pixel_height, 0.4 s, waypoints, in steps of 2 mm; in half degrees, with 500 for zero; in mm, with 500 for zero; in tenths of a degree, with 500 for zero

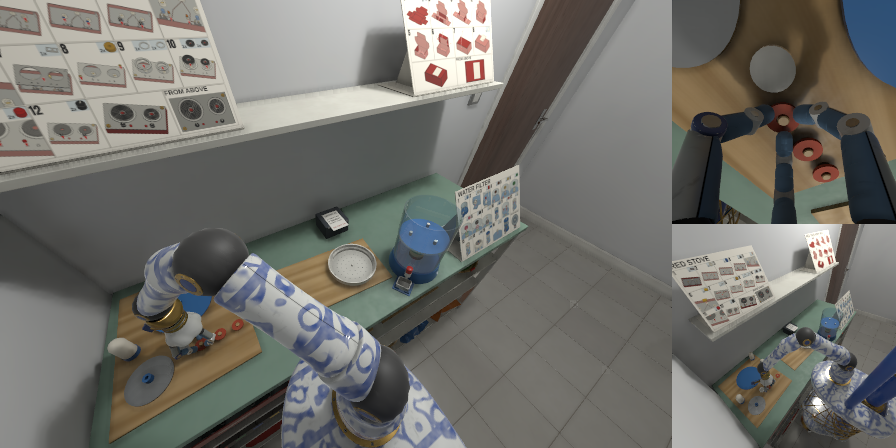R -414 731 246, 0 100 0, 50 0 87, 23, tips 0 -19 145, 16 9 145, -17 10 145. Base. Camera 1623, 0 69 73, 100 0 0

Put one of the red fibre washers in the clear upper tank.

R198340450500500500484t500502500i494497498m505497498 B500499500
